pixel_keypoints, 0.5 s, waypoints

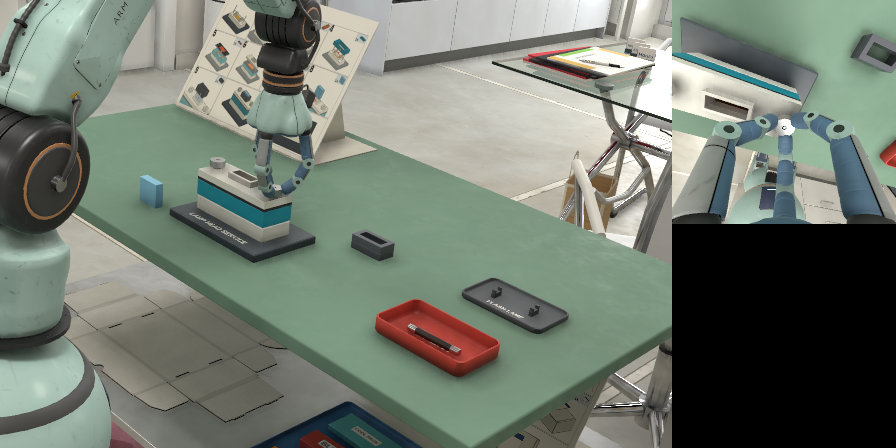R -93 -59 1490, -10 91 40, 58 38 -72, 18, tips 0 -16 147, 16 8 146, -13 10 147. Base. Camera 629, 10 -91 -40

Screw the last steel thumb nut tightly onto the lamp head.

R444327500434437497441445503t500513494i484495492m512484491 B500500500
